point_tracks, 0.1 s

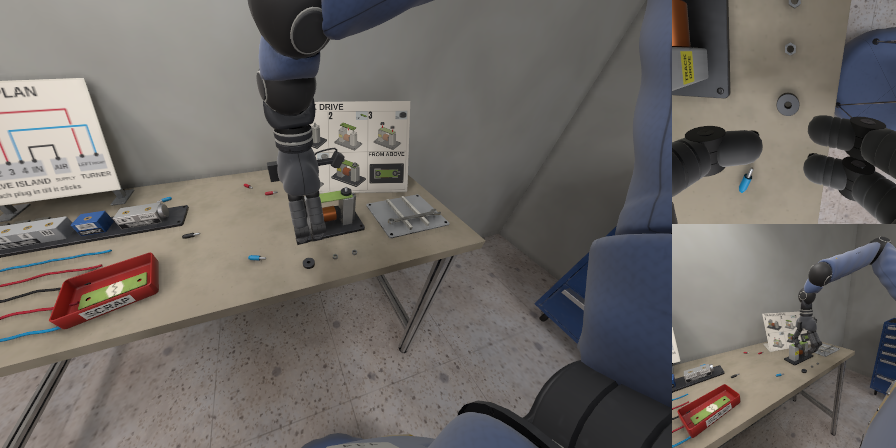R -66 6 481, 0 75 66, 30 63 -72, 30, tips 0 -27 159, 15 26 160, -15 25 160. Base. Head -14 40. Camera 434, 0 -77 -64
0: (297.9, 176.1, 0.402)
1: (302.0, 218.8, 0.499)
2: (306.6, 233.6, 0.463)
3: (0.000, -0.027, 0.159)
4: (0.015, 0.026, 0.160)
5: (-0.015, 0.025, 0.160)
base: (0.000, 0.000, 0.000)
head: (-0.246, 0.697)

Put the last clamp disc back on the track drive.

0: (300.1, 200.7, 0.435)
1: (303.0, 236.8, 0.530)
2: (307.4, 251.8, 0.494)
4: (0.015, 0.025, 0.160)
